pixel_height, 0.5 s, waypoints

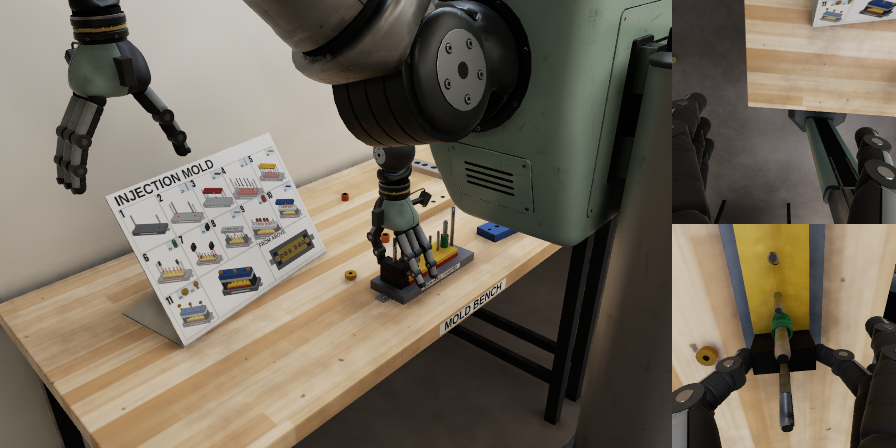R 96 587 990, 1 100 -3, 69 -3 -72, 50, tips 0 -35 145, 23 77 145, 0 33 147, -23 84 143. L -272 243 686, 0 100 0, 72 0 69, 126, tips 0 76 145, 23 -74 147, 0 -74 147, -23 -74 147. Base. Camera 655, -2 45 89, 100 4 0

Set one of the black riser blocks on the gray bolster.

R394262069500500500506t500497500i500502499m500504500r500501500 L128159413 B500500500
